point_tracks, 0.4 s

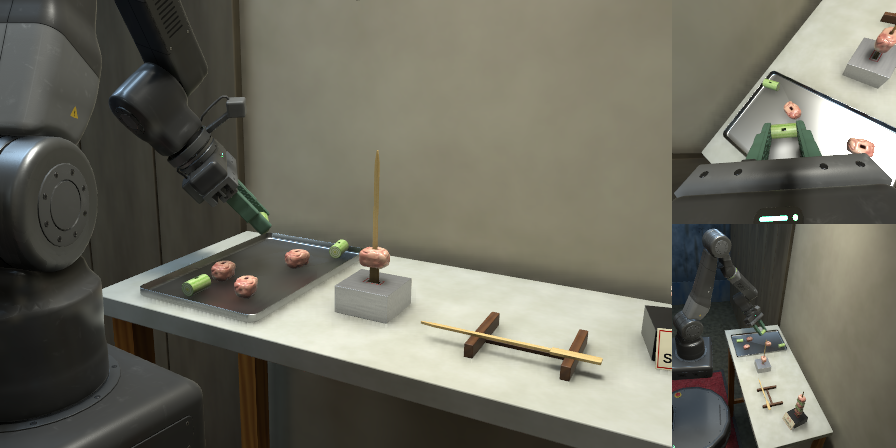R -110 -8 973, 62 67 41, 16 39 -90, 34. Camera 332, 0 -96 -27
0: (200.9, 158.3, 0.924)
1: (257.9, 210.2, 0.998)
2: (260.3, 224.8, 0.949)

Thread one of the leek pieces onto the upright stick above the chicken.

0: (212.6, 142.8, 0.841)
1: (264.1, 191.1, 0.936)
2: (277.5, 207.3, 0.895)
